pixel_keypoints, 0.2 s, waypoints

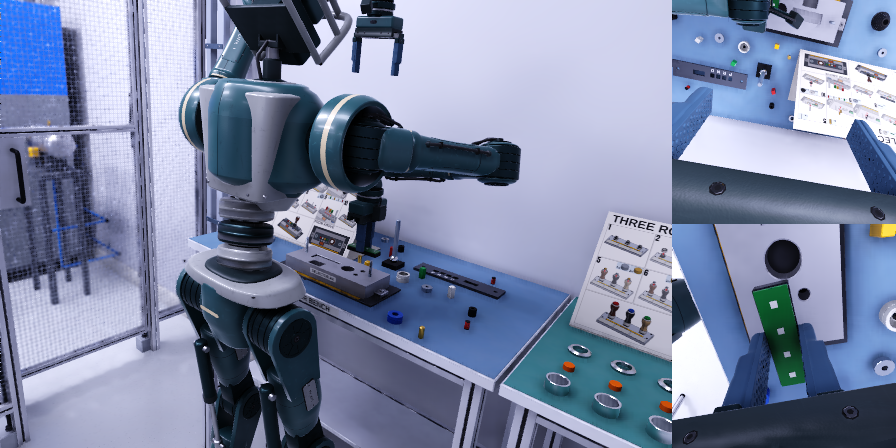R 72 55 1215, -8 95 29, 60 -19 78, 25. L 97 -387 1182, -8 95 30, -76 -26 60, 110. Base. Camera 540, 8 -95 -30

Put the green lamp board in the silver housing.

R517462529510528537514525521 L543191500517266500559271500
